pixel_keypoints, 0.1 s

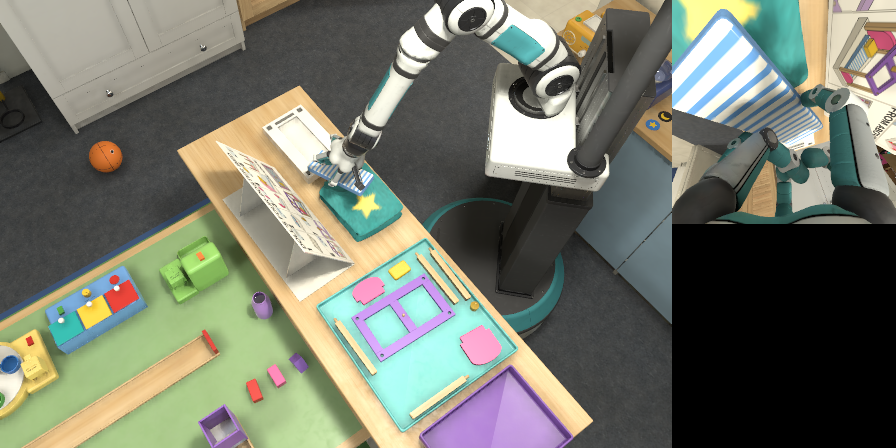R 2 -165 1682, -28 25 93, -77 -63 -7, 39, tips 0 28 101, 42 -14 148, 16 22 108, -16 22 108, -43 -14 148. Base. Camera 1518, -3 -48 -87

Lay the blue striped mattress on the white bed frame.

R503375516499406515484386515t500500500i486501497m500500500r500499501l514501497
